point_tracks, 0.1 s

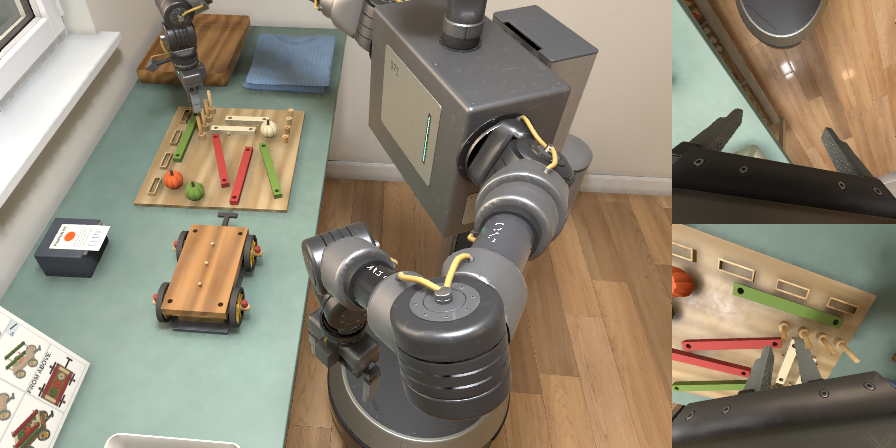R -391 -332 1535, 1 70 72, -45 -64 63, 30. L 11 240 909, 0 69 72, 69 52 -50, 110. Base. Camera 1761, 0 -69 -72
0: (185.3, 64.5, 1.449)
1: (196.7, 108.1, 1.519)
2: (191.5, 99.1, 1.551)
10: (342.1, 328.5, 0.823)
11: (370.1, 395.8, 0.876)
12: (314.8, 344.2, 0.942)
base: (0.000, 0.000, 0.000)

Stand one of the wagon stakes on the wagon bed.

0: (186.3, 66.9, 1.455)
1: (197.2, 110.3, 1.526)
2: (192.0, 101.1, 1.557)
10: (342.0, 328.9, 0.823)
11: (370.0, 396.2, 0.877)
12: (314.8, 344.5, 0.942)
